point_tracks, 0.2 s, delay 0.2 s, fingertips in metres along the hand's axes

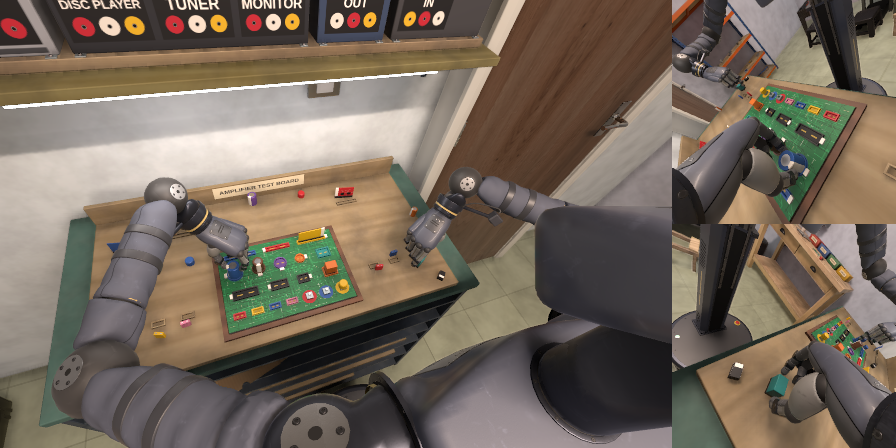R 222 87 844, -11 61 78, -68 53 -51, 23, tips 15 21 125, 15 73 126, 6 43 74, -10 40 66, -21 40 59. L -239 97 747, -11 61 78, -99 -16 -1, 14, tips 16 -26 124, 15 -66 126, 7 -45 62, -10 -43 56, -22 -42 50. Camera 739, 11 -61 -78
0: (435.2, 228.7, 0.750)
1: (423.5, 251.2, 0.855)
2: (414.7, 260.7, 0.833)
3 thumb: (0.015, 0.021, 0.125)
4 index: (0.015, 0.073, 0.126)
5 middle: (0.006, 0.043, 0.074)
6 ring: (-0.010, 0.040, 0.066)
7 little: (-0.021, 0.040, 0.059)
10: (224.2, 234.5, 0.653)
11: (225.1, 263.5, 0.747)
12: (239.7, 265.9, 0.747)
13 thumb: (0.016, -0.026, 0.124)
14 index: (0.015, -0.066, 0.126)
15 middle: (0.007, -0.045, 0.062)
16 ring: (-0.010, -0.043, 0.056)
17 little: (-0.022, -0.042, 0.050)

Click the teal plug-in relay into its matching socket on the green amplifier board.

0: (434.9, 229.0, 0.751)
1: (422.3, 252.5, 0.853)
2: (415.6, 259.8, 0.837)
3 thumb: (0.015, 0.028, 0.125)
4 index: (0.016, 0.066, 0.126)
5 middle: (0.006, 0.044, 0.074)
10: (224.2, 234.7, 0.654)
11: (224.9, 263.6, 0.748)
12: (240.0, 266.1, 0.748)
13 thumb: (0.016, -0.024, 0.124)
14 index: (0.015, -0.067, 0.126)
